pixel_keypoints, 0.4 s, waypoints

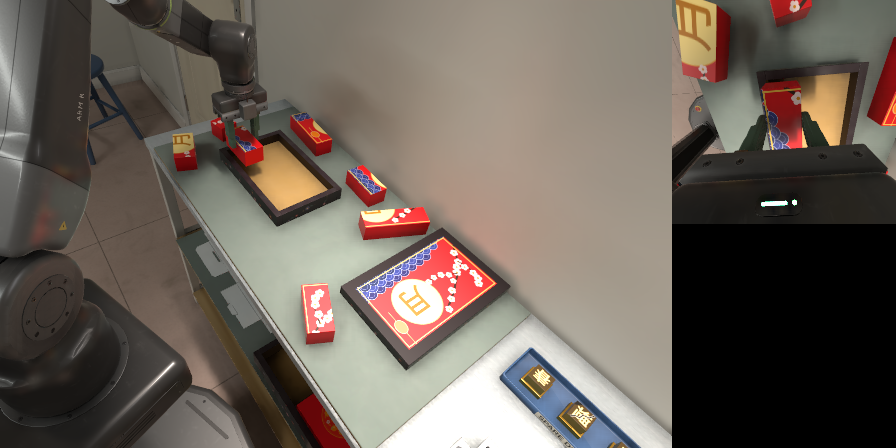R -219 -203 941, -9 68 73, 79 -39 46, 48. Camera 668, 9 -68 -73

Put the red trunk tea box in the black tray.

R404303499396378501419366497
